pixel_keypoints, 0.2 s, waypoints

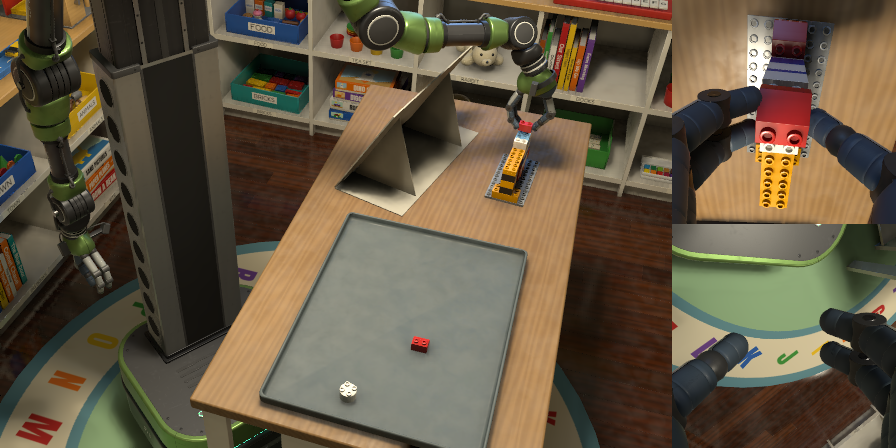R -577 142 1911, 27 87 41, 69 12 -71, 45, tips 0 -32 145, 12 30 147, -12 30 147. L 465 -245 1926, -4 75 66, 92 29 -27, 25, tips 0 21 144, 12 -21 146, -12 -22 146. Base. Camera 1989, 1 -76 -65

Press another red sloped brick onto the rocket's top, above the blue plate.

R242522500255583502270590499t500499500i500500500m500500500 L699287502695353503681348501t500475489i500524490m500523491 B500500500
